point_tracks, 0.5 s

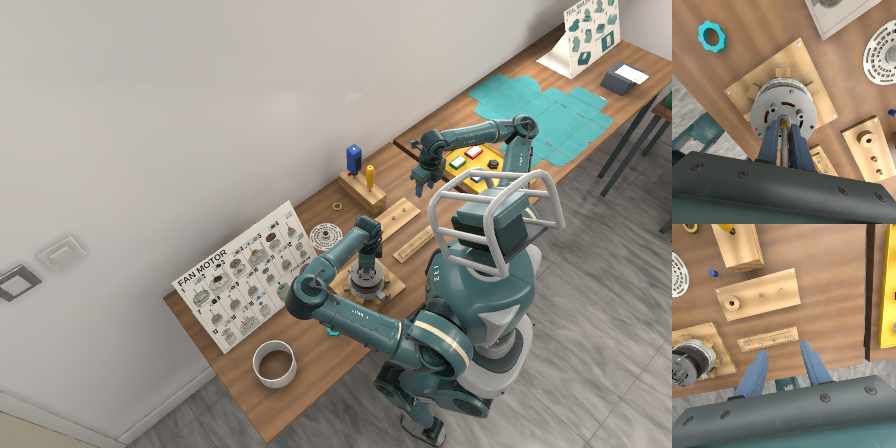R 290 -114 1476, 4 58 81, 76 -55 36, 45. L 96 132 1413, 4 57 82, 6 -82 57, 14. Base. Camera 2147, -4 -57 -82
0: (428.6, 162.8, 1.379)
1: (416.8, 193.4, 1.465)
2: (430.5, 183.0, 1.488)
10: (366.2, 245.0, 1.314)
11: (365.8, 260.6, 1.422)
12: (365.5, 270.2, 1.403)
base: (0.000, 0.000, 0.000)

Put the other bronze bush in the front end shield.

0: (428.5, 162.8, 1.379)
1: (416.8, 193.4, 1.465)
2: (430.5, 183.0, 1.488)
10: (366.4, 245.7, 1.317)
11: (365.9, 263.2, 1.421)
12: (365.8, 268.8, 1.410)
